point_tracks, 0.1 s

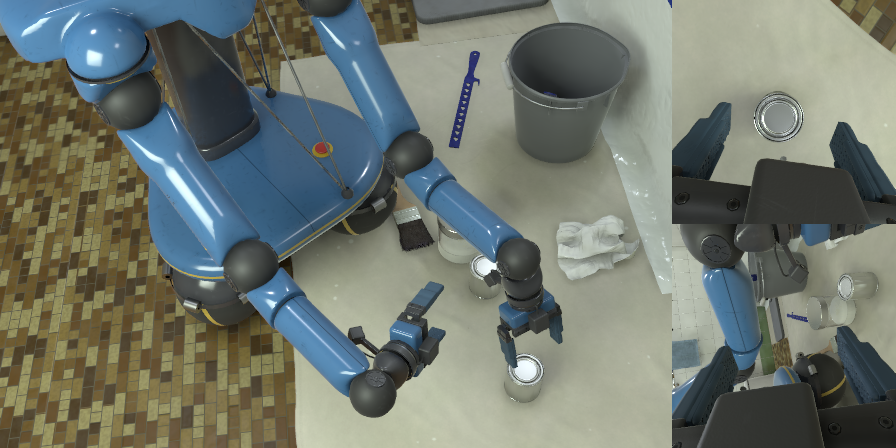R 177 157 1384, 53 -50 68, 10 84 54, 94. L 384 240 1505, 26 79 55, -88 42 -20, 94. Camera 1576, -11 -60 -80
0: (402.4, 352.4, 1.302)
1: (432.8, 285.6, 1.354)
2: (435.1, 335.2, 1.415)
10: (525.0, 300.6, 1.439)
11: (508.0, 359.7, 1.494)
12: (556.9, 333.1, 1.516)

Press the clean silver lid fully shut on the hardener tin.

done
